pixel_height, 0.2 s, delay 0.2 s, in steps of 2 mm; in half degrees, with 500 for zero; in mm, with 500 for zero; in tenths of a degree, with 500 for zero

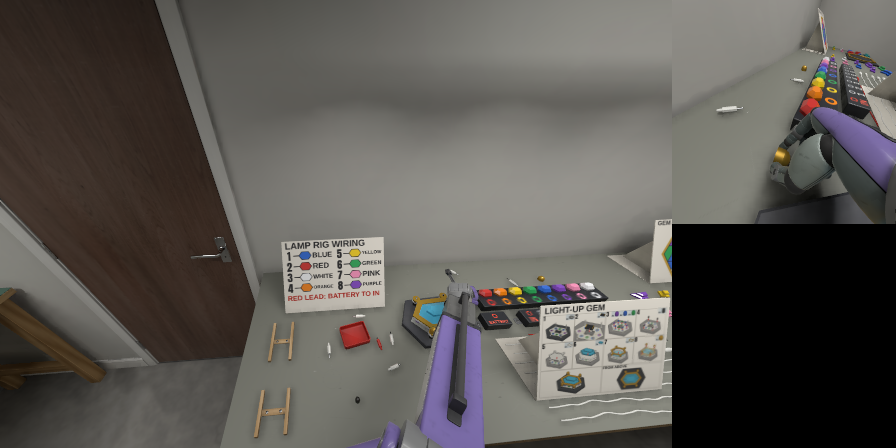R 537 823 633, -5 88 47, 99 0 13, 4, tips 15 31 121, 16 65 122, 6 34 82, -8 30 74, -17 31 65. Base. Camera 1703, 0 57 82, 100 0 0

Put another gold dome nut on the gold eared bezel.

R457291448489499499496t501511497i502489497m501498494r500498494l500499495 B500500500
